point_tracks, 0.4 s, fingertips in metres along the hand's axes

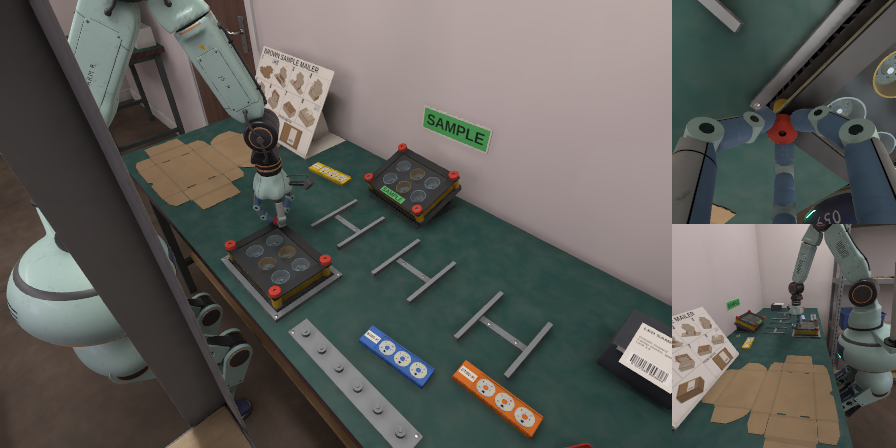R -148 -13 986, 4 75 66, -61 54 -58, 18, tips 0 -17 146, 13 7 145, -17 10 146. Base. Camera 694, -4 -76 -65
0: (270.5, 179.4, 0.907)
1: (282.8, 214.0, 0.997)
2: (272.5, 221.9, 0.975)
3 thumb: (0.000, -0.017, 0.146)
4 index: (0.013, 0.007, 0.145)
5 middle: (-0.017, 0.010, 0.146)
base: (0.000, 0.000, 0.000)

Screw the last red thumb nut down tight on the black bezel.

0: (270.6, 179.4, 0.907)
1: (282.7, 214.2, 0.996)
2: (272.8, 221.8, 0.975)
3 thumb: (0.001, 0.008, 0.131)
4 index: (-0.020, 0.000, 0.123)
5 middle: (0.009, -0.019, 0.121)
